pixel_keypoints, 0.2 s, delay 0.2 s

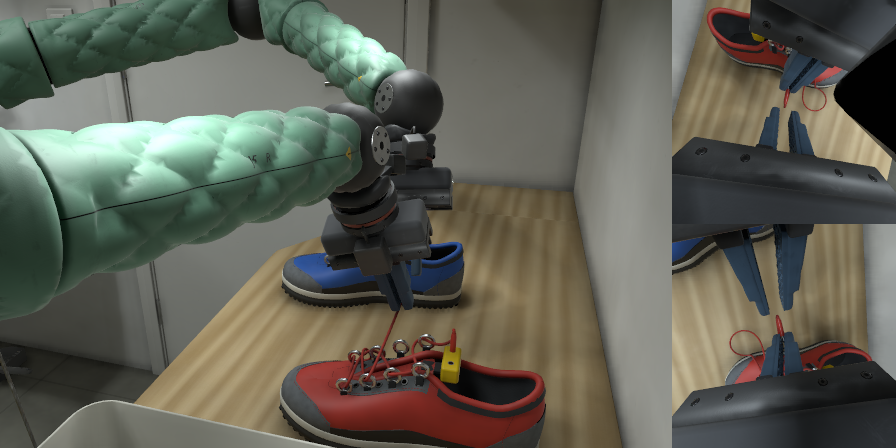R 76 87 690, 32 78 54, 93 -16 -33, 4. L 88 53 732, -3 99 -11, -97 0 26, 14. Base. Camera 467, -1 -92 -38

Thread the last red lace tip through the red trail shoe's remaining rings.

R532491499554611498571609500 L570423497 B500500500
